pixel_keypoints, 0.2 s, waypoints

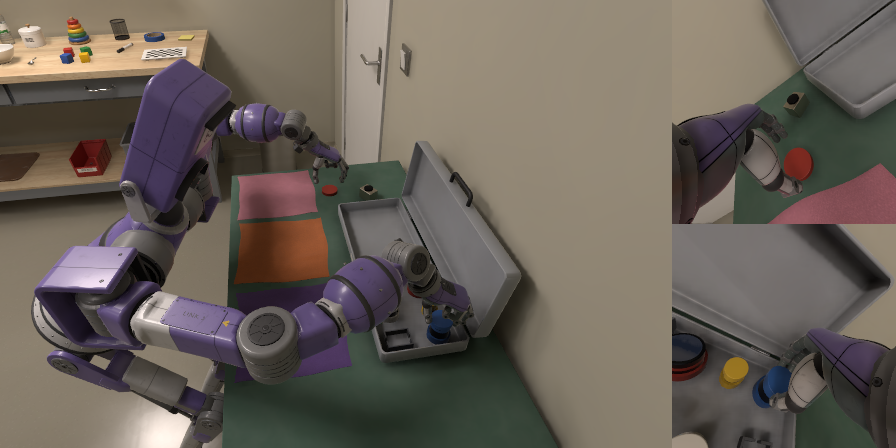R 236 208 911, 1 77 64, 100 -1 -1, 40, tips 14 17 124, 24 72 125, 6 72 125, -10 43 56. L -22 -149 1371, -1 77 63, -99 10 -13, 68, tips 15 -5 125, 23 -88 125, 7 -88 125, -10 -40 66. Base. Camera 1613, 0 -77 -64

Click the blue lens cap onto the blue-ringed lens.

R615582497596637497616637497t505540487i497479494m500481493r500500500 L492384500479433500505430500t500499500i500500500m500500500r500500500 B500500500
